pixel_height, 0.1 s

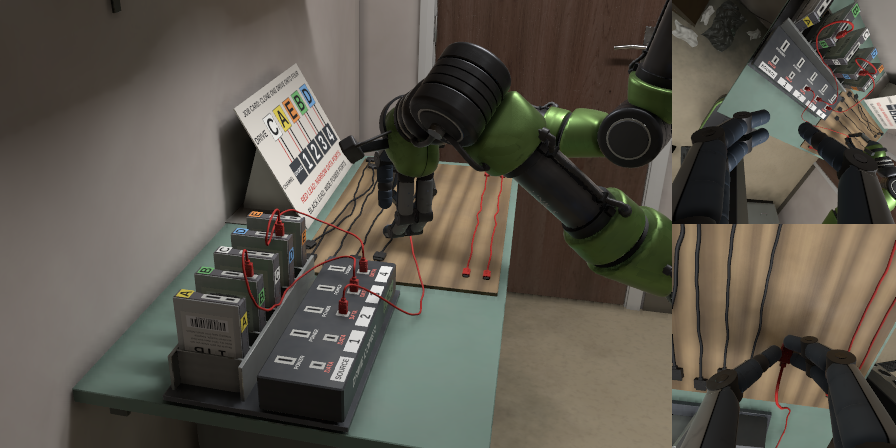R 141 601 1353, 4 100 3, 100 -4 5, 5, tips 0 -11 145, 12 8 147, -12 13 147. L 64 368 815, -14 93 34, -29 -36 89, 31, tips 0 25 146, 12 -24 147, -12 -24 147. Base. Camera 690, -1 43 90, 100 2 0

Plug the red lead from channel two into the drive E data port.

R411190129492500505495t500505498i500500500m500492497 L399193317502508490501t500500500i500500500m500500500 B500500500
